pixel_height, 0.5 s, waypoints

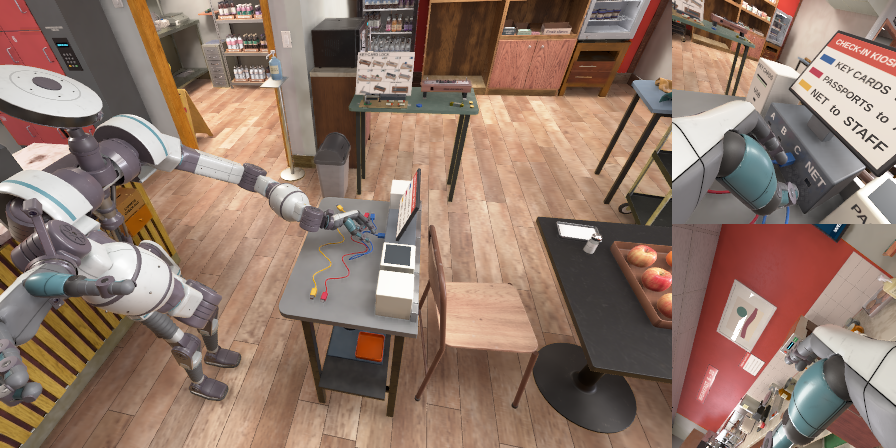R -345 352 233, 94 -3 -33, -33 -5 -94, 119, tips 21 -14 152, 30 130 154, 6 130 155. L 84 933 1019, 73 56 -38, -46 1 -89, 17, tips 21 -32 153, 23 -84 155, 9 -55 86. Base. Camera 1023, -4 65 76, 100 6 0

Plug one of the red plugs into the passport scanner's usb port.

R075328671500500500500t500500500i500500500m500500500 L347251081499567500501t500500500i500500500m500500506 B500500500
